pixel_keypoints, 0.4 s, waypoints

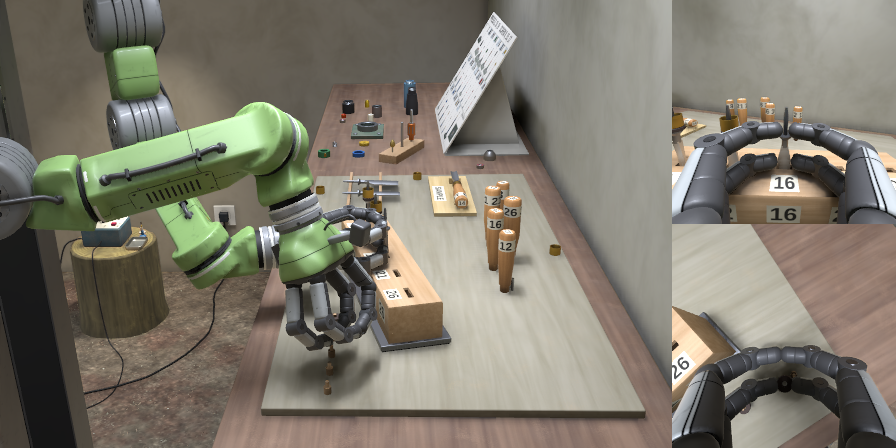R 15 138 930, 37 92 13, -54 33 -77, 0, tips 18 -9 130, 18 4 130, -18 15 130, -18 -14 131. L 72 13 1105, 98 -12 15, 18 35 -92, 5, tips 18 12 131, 18 -9 131, -18 -14 130, -18 16 130. Base. Camera 535, -3 -93 -38

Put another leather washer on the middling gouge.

R506442549546571547537580548t500501499i500498498m500497498r500504499 L445497508531499507524493520t500506500i500492500m500497500r500501500 B499499500
